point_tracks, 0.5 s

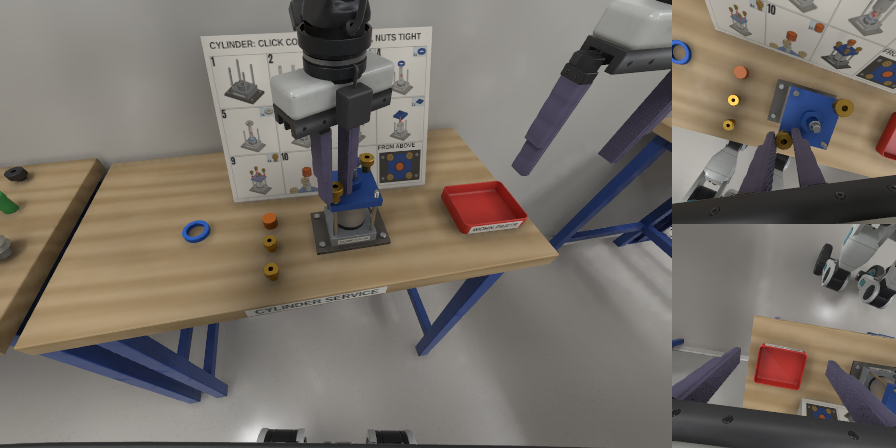R 316 -90 370, 0 64 77, -98 15 -13, 128. L -1 -52 406, 0 64 77, 82 -44 36, 24. Base. Head 0 50. Camera 423, 0 -64 -77
0: (646.7, 58.0, 0.278)
1: (615.4, 149.7, 0.379)
2: (520.1, 162.9, 0.360)
10: (334.0, 110.4, 0.314)
11: (346.2, 182.1, 0.414)
12: (321.9, 193.6, 0.398)
base: (0.000, 0.000, 0.000)
head: (0.009, 0.878)

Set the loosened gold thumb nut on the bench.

0: (646.9, 57.9, 0.278)
1: (615.5, 149.6, 0.379)
2: (520.2, 162.9, 0.360)
10: (334.6, 107.7, 0.312)
11: (333.7, 181.5, 0.410)
12: (335.1, 190.9, 0.397)
